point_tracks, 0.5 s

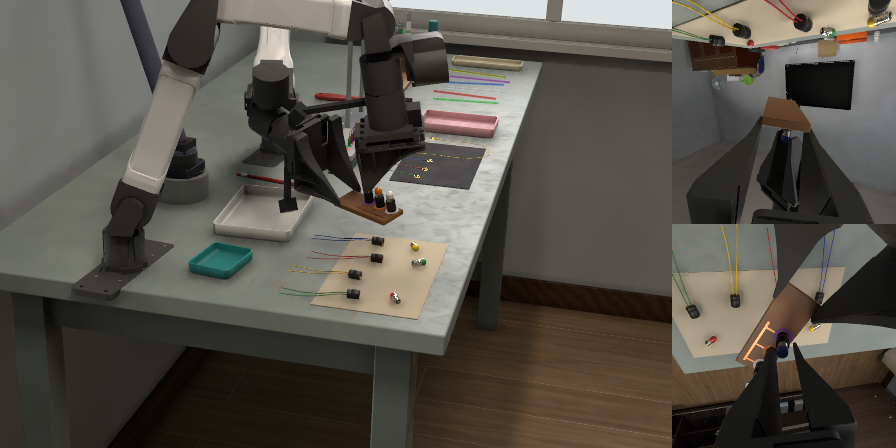R 46 -64 1670, 15 86 49, 5 -50 86, 19. L 13 -47 1710, 68 49 -54, 73 -45 52, 41. Camera 714, 3 -92 -38
0: (354.5, 106.6, 1.611)
1: (365.4, 186.0, 1.653)
2: (366.1, 173.8, 1.686)
10: (291.7, 156.6, 1.775)
11: (358.2, 183.8, 1.725)
12: (329.3, 201.1, 1.694)

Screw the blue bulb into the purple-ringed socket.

0: (354.2, 106.7, 1.611)
1: (375.0, 182.7, 1.658)
2: (354.6, 177.6, 1.682)
10: (291.7, 156.7, 1.775)
11: (355.8, 185.2, 1.723)
12: (331.7, 199.7, 1.697)
